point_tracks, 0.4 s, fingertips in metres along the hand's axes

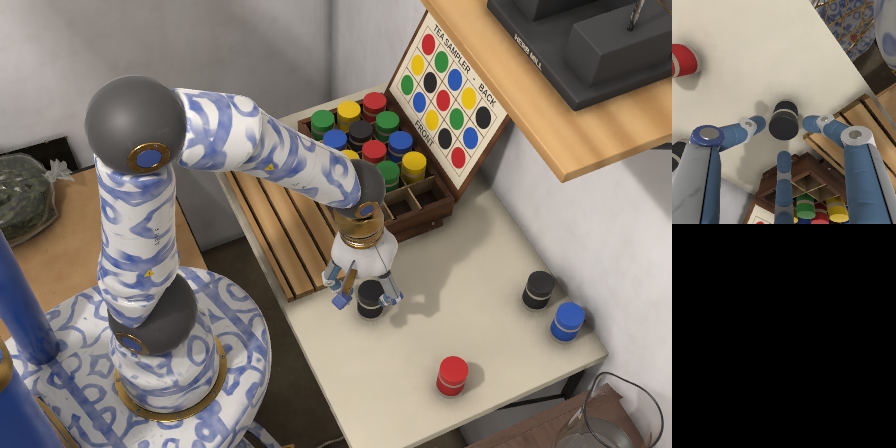R 50 90 1291, 10 53 84, -64 -62 46, 49, tips 0 -32 146, 28 17 147, -28 16 147. Base. Camera 2054, 1 -57 -82
0: (362.5, 242.0, 1.190)
1: (383.8, 298.6, 1.275)
2: (353.4, 268.6, 1.307)
3 thumb: (0.000, -0.032, 0.146)
4 index: (0.028, 0.017, 0.147)
5 middle: (-0.028, 0.016, 0.147)
base: (0.000, 0.000, 0.000)

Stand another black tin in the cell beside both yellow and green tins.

0: (364.0, 251.6, 1.214)
1: (382.8, 304.3, 1.301)
2: (356.9, 278.9, 1.328)
3 thumb: (0.000, -0.028, 0.146)
4 index: (0.024, 0.014, 0.147)
5 middle: (-0.024, 0.013, 0.147)
